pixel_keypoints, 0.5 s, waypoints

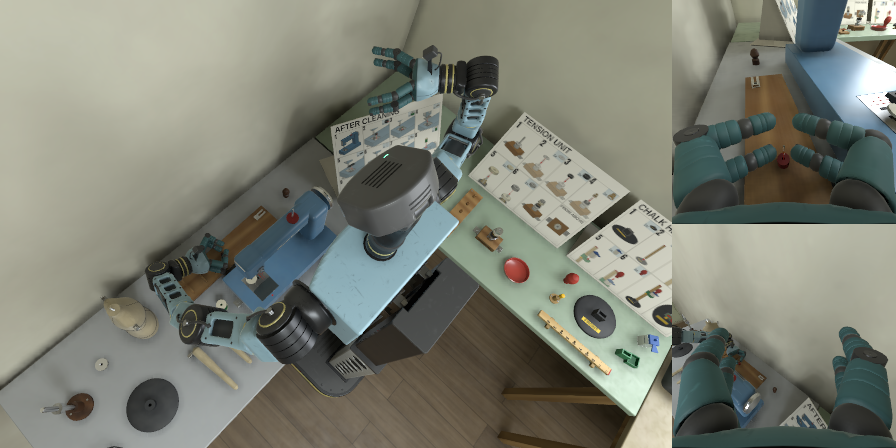R 89 -315 873, -98 -4 20, 10 -95 30, 112, tips 19 -66 131, 19 66 131, -19 66 131, -19 -66 131. L -350 79 1277, 73 -33 60, 57 78 -26, 13, tips 19 15 109, 19 -15 109, -19 -15 109, -19 15 109. Base. Camera 1290, 12 -38 -92

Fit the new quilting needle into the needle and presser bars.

R595283500537324500541249500t500500500r500500500 L357557504395543503389528505t500500500i500500500m500500500r500500500 B500500500
